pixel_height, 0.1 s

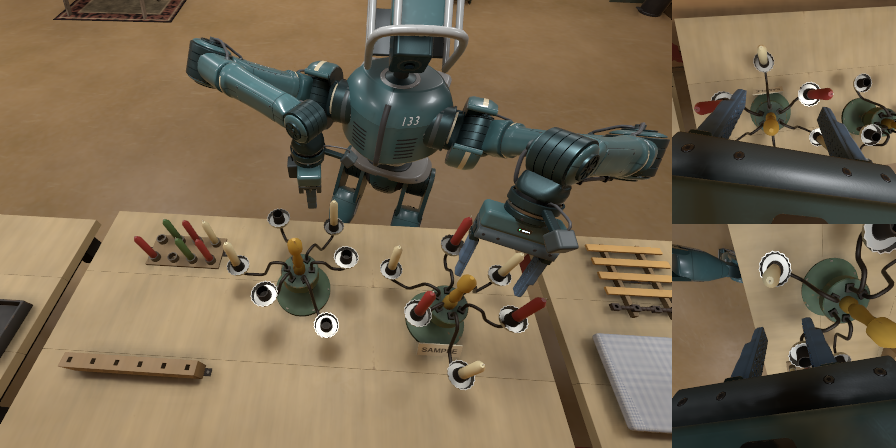R -49 569 465, 0 100 0, 5 0 -100, 42. L 257 464 210, -16 91 -39, -93 -1 37, 85. Base. Camera 846, 1 83 56, 100 -1 0

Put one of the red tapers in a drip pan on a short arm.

R286198270500520500500 L489276382500500500500 B500500500
